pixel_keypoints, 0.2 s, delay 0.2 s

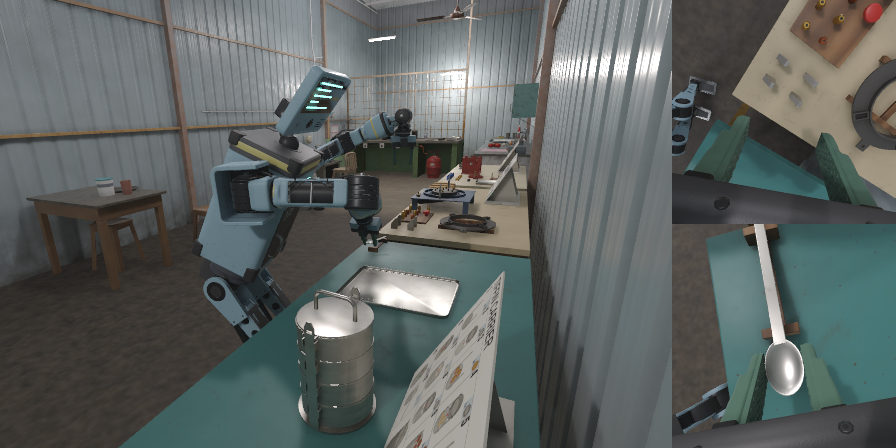R 135 72 1459, 23 71 66, 90 10 -42, 31. L 312 -289 1725, 3 96 28, 100 -1 -7, 62. Base. Camera 534, -3 -96 -28

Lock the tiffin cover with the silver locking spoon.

R527491499528524497538525500 L566368500 B500500500
